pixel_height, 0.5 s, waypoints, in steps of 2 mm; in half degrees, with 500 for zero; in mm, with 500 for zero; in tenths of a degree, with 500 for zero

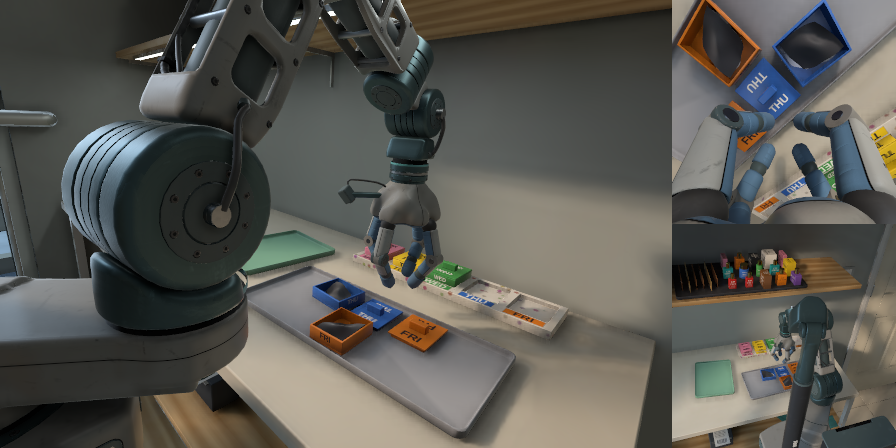R 119 245 555, 1 100 1, 67 -1 74, 37, tips 0 -28 157, 29 0 158, 0 28 157, -29 0 158. Base. Camera 1102, 1 28 96, 100 -5 0

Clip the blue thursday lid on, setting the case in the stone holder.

R385280425499499501500t500501499i500500500m500500500r500500500 B500500500
